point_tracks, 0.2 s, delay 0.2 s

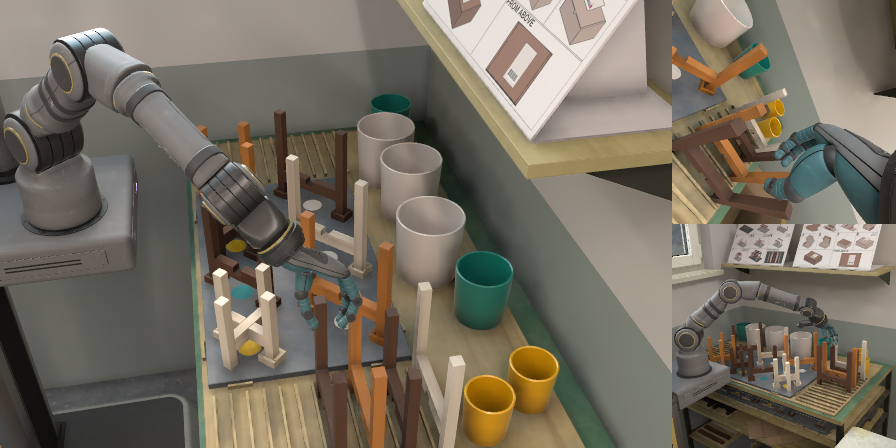R -12 128 1001, 7 96 28, 98 -11 15, 25, tips 12 21 104, 21 58 106, 5 58 106. Base. Camera 929, -1 -81 -59
0: (319.7, 233.1, 0.967)
1: (310.0, 320.6, 0.998)
2: (342.7, 316.2, 1.004)
3: (0.012, 0.021, 0.104)
4: (0.021, 0.058, 0.106)
5: (0.005, 0.058, 0.106)
base: (0.000, 0.000, 0.000)

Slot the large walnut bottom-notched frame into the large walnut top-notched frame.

0: (320.8, 262.5, 0.997)
1: (311.3, 346.7, 1.028)
2: (343.1, 342.3, 1.034)
5: (0.005, 0.058, 0.105)
